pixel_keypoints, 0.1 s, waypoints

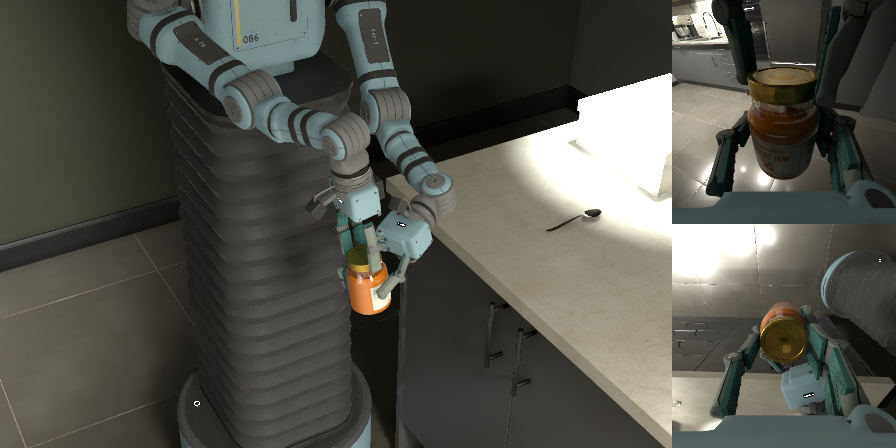R 47 47 1707, 14 79 59, -48 -47 74, 59. L 51 99 1740, -59 67 -46, -77 -29 57, 70. Camera 1186, -1 -82 -57

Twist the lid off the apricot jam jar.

R516454500545543510506535490 L567514501511572499547594502
